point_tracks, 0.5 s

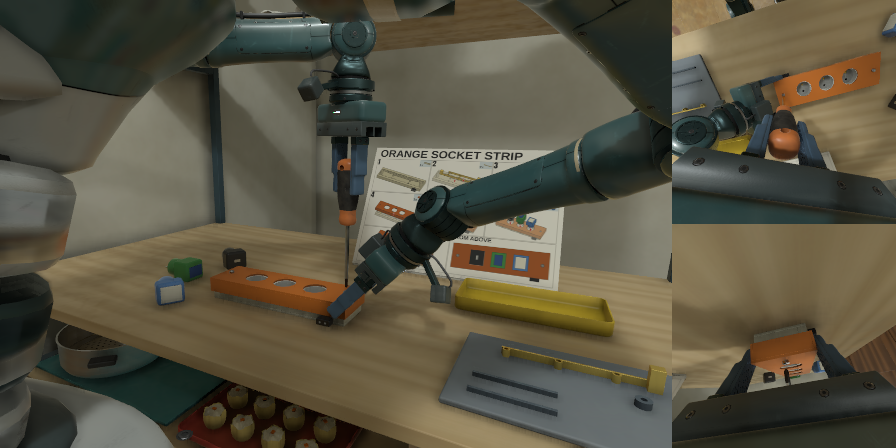R 20 121 652, -61 65 44, -45 17 -88, 78. L 19 -59 619, -2 98 20, -58 -18 80, 33. Base. Camera 281, 1 -98 -20
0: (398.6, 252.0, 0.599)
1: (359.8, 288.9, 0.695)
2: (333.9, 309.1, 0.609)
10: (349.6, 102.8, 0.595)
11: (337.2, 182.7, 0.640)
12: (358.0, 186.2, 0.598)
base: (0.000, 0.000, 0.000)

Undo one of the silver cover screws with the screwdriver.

0: (398.6, 252.3, 0.599)
1: (358.6, 290.0, 0.690)
2: (335.3, 308.1, 0.613)
10: (350.7, 102.7, 0.592)
11: (351.2, 183.9, 0.626)
12: (344.9, 185.1, 0.609)
